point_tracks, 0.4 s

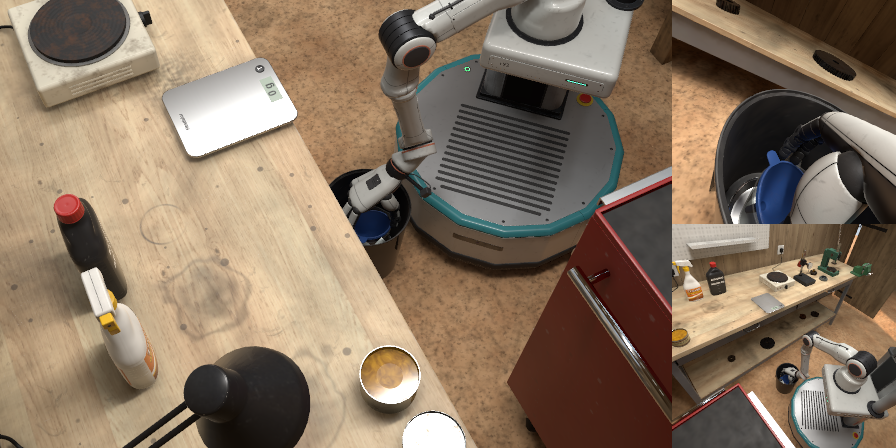R 98 11 2269, 6 63 77, -96 24 -13, 103, tips 22 4 177, 34 127 179, 9 129 178, -14 57 94, -30 55 85. Camera 2148, -1 -50 -86
0: (369.7, 198.4, 2.176)
1: (392.0, 221.7, 2.277)
2: (349.2, 232.5, 2.261)
3: (0.022, 0.004, 0.177)
4: (0.034, 0.127, 0.179)
5: (0.009, 0.129, 0.178)
6: (-0.014, 0.057, 0.094)
7: (-0.030, 0.055, 0.085)

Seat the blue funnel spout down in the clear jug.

0: (369.6, 198.5, 2.176)
1: (389.0, 222.5, 2.276)
2: (352.3, 231.8, 2.262)
3: (0.022, 0.015, 0.178)
4: (0.033, 0.126, 0.179)
5: (0.009, 0.122, 0.177)
6: (-0.014, 0.058, 0.091)
7: (-0.029, 0.056, 0.081)
